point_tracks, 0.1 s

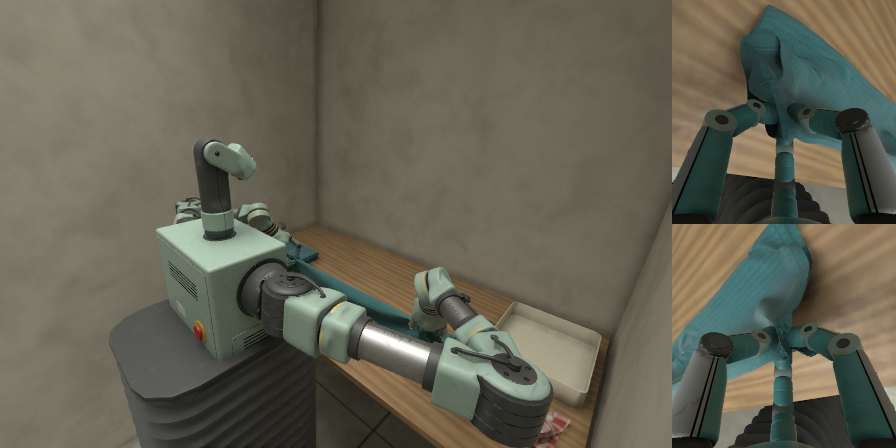R 253 284 868, 16 61 77, -28 78 -56, 3, tips 0 -11 144, 8 3 143, -8 4 143. L -165 143 1249, 49 73 47, 81 -59 7, 4, tips 0 12 144, 8 -5 142, -8 -4 143. Base. Camera 1531, 2 -93 -36
0: (429.7, 308.2, 0.775)
1: (427.0, 321.6, 0.875)
2: (426.0, 329.7, 0.862)
3: (0.000, -0.011, 0.144)
4: (0.008, 0.003, 0.143)
5: (-0.008, 0.004, 0.143)
10: (276.0, 237.4, 1.193)
11: (295.9, 257.0, 1.250)
12: (291.0, 260.6, 1.248)
13: (0.000, 0.012, 0.144)
14: (0.008, -0.005, 0.142)
15: (-0.008, -0.004, 0.143)
base: (0.000, 0.000, 0.000)

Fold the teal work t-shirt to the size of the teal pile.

0: (425.2, 321.0, 0.771)
1: (422.8, 330.2, 0.875)
2: (421.0, 343.3, 0.855)
3: (0.000, 0.009, 0.131)
4: (-0.017, -0.010, 0.123)
5: (0.018, -0.010, 0.123)
10: (271.8, 244.6, 1.191)
11: (293.2, 263.2, 1.247)
12: (286.2, 268.4, 1.245)
13: (0.000, -0.008, 0.131)
14: (-0.016, 0.009, 0.124)
15: (0.017, 0.009, 0.123)
